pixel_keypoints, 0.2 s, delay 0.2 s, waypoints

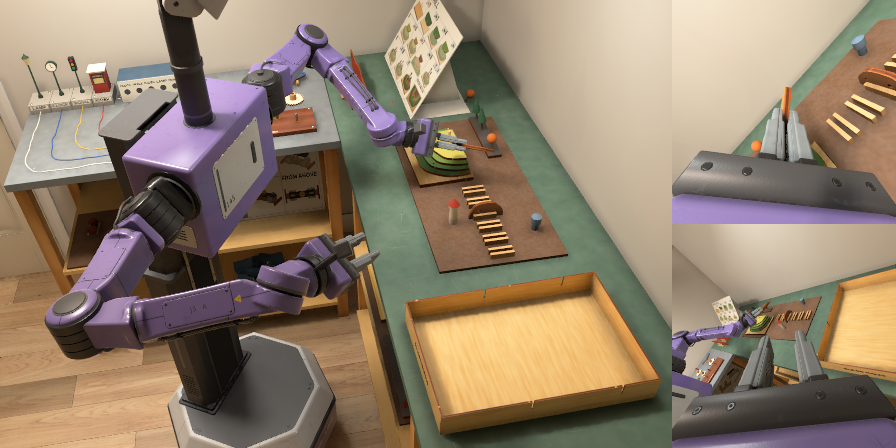R 49 44 1202, 65 -28 71, 62 74 -28, 30. L 329 -208 1796, 98 18 8, -19 98 11, 7. Base. Camera 2053, -6 -74 -67

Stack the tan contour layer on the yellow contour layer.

R482568500518520500536551500 L569353547611369534613358531
